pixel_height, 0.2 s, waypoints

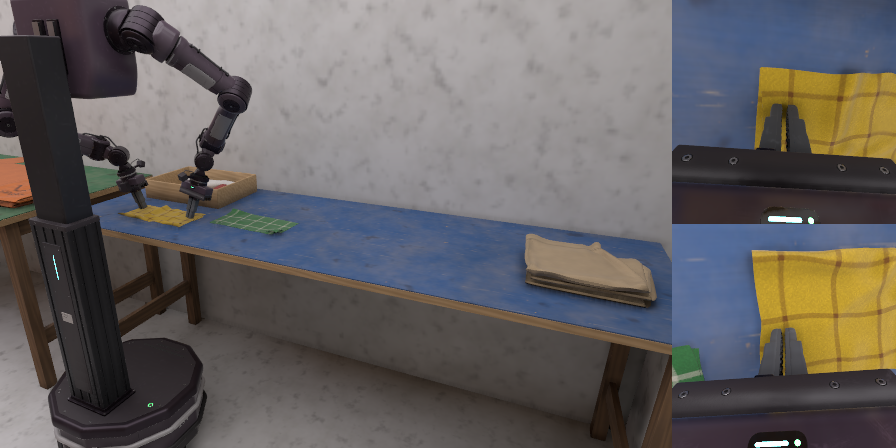R -540 558 1605, -29 94 -15, -89 -21 40, 3. L -762 559 1718, 26 96 8, 89 -21 -40, 5. Base. Camera 576, 0 35 94, 100 0 0

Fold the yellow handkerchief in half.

R190215016499500500504 L141205014500500501503 B500500500
